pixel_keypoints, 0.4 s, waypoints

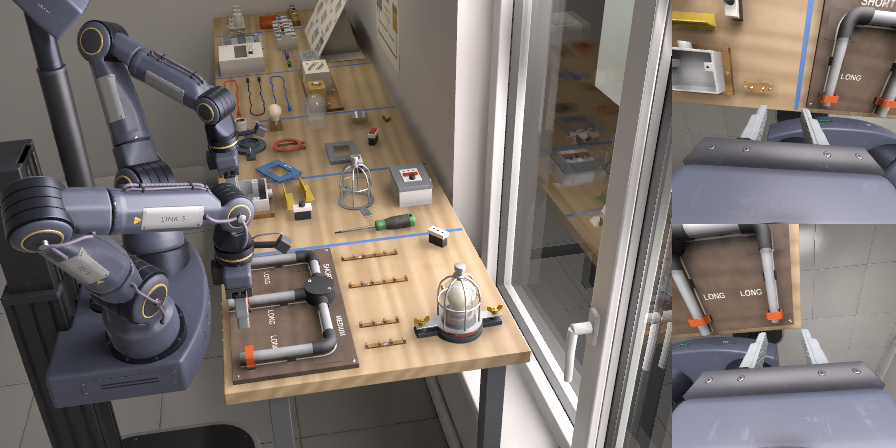R -171 163 1430, 4 86 52, 14 51 -85, 48. L -236 -72 1821, 12 84 53, 14 51 -85, 48. Base. Camera 1023, -6 -85 -52

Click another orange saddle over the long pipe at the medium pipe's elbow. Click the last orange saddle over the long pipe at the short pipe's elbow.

done
